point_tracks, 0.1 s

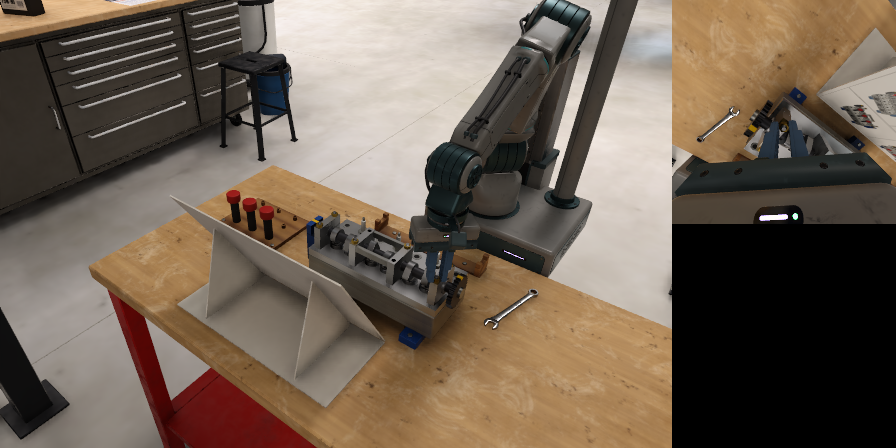R 187 93 926, -1 82 58, -100 5 -8, 13. Base. Camera 783, 0 -81 -58
0: (444.5, 220.3, 0.857)
1: (444.6, 272.6, 0.927)
2: (427.0, 273.6, 0.925)
base: (0.000, 0.000, 0.000)

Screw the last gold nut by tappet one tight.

0: (444.6, 219.5, 0.855)
1: (447.4, 271.8, 0.927)
2: (424.5, 273.1, 0.923)
